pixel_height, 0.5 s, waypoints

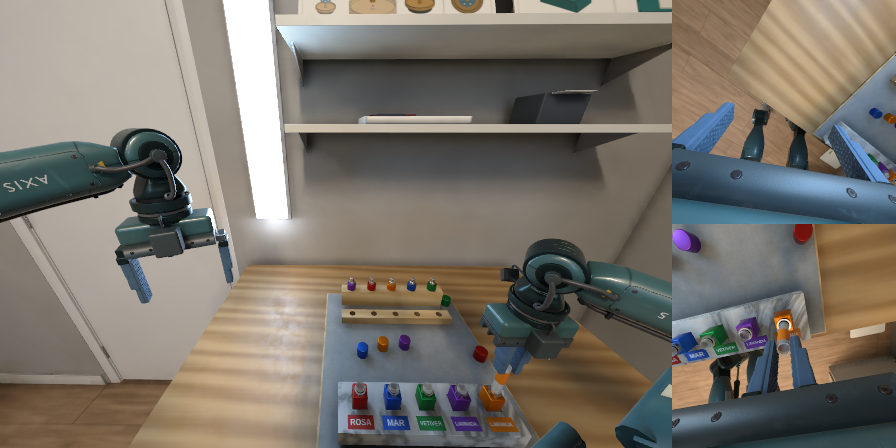R 302 385 262, 0 100 0, 100 0 -1, 15. L -246 241 304, 0 100 0, 91 0 41, 110. Base. Camera 546, 0 40 92, 100 0 0

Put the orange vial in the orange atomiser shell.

R506365157500500500494 B500500500
